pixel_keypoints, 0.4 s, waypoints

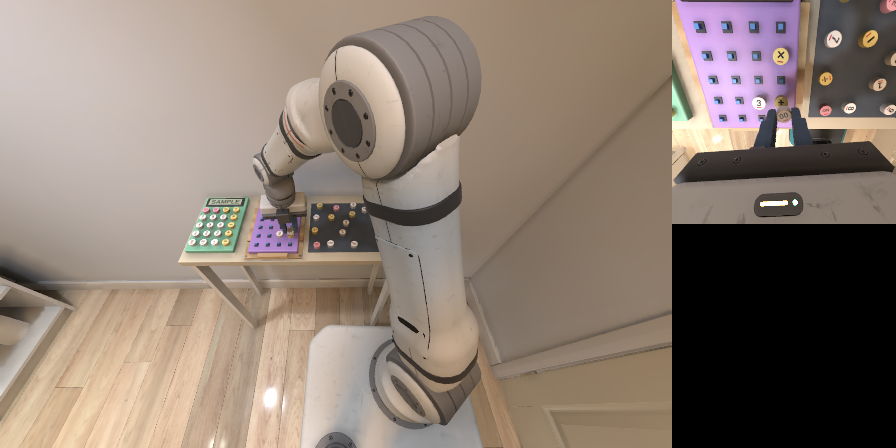R -132 12 693, 0 61 79, 99 -8 6, 19. Camera 628, 0 -62 -79

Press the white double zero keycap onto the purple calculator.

R418475486425516492434518483
